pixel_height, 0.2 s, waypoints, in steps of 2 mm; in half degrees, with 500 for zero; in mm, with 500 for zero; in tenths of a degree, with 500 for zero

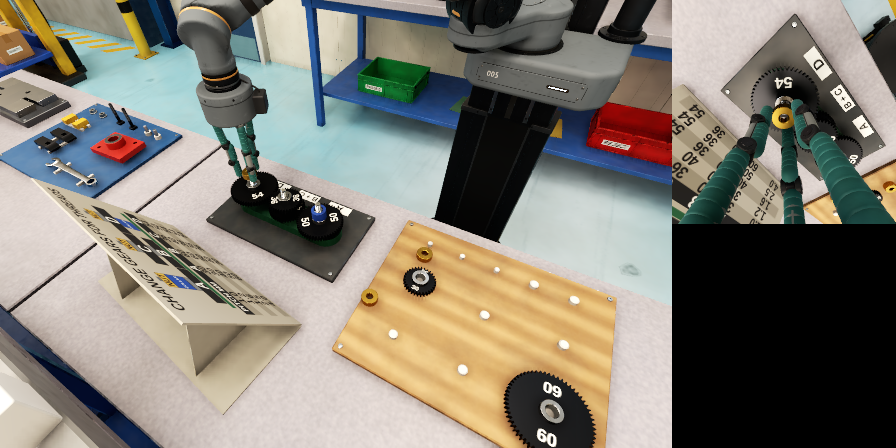R -218 488 597, -1 100 0, 49 1 87, 30. Base. Camera 1436, -4 75 66, 100 5 0

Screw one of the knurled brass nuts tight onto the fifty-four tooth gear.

R248170472500500500492 B500500500
